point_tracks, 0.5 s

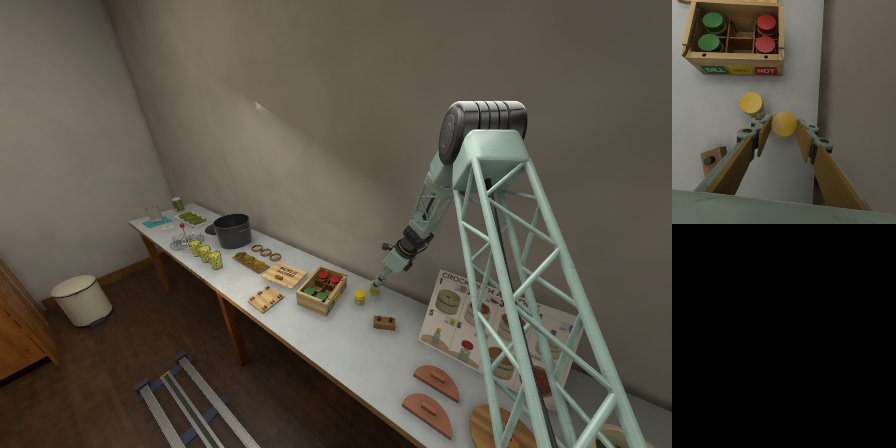R 201 278 1074, -34 70 63, 58 -37 73, 48. Base. Head 0 27. Camera 830, 0 -89 -45
0: (389.2, 266.4, 0.999)
1: (373.7, 284.9, 1.049)
2: (379.9, 277.0, 1.099)
base: (0.000, 0.000, 0.000)
head: (0.000, 0.466)

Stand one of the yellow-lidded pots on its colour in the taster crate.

0: (371.3, 255.1, 0.973)
1: (356.7, 274.7, 1.023)
2: (362.3, 267.7, 1.068)
head: (0.000, 0.465)
